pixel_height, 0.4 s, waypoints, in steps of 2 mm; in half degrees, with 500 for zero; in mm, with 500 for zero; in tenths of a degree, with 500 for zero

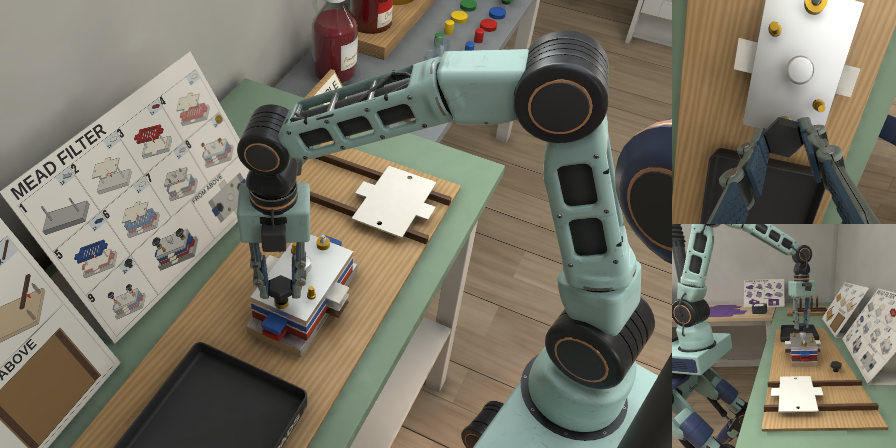R -79 889 719, 0 100 0, 100 0 2, 35. Base. Camera 1824, 0 73 69, 100 -1 0

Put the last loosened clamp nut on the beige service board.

R279280469501402500466 B500500500
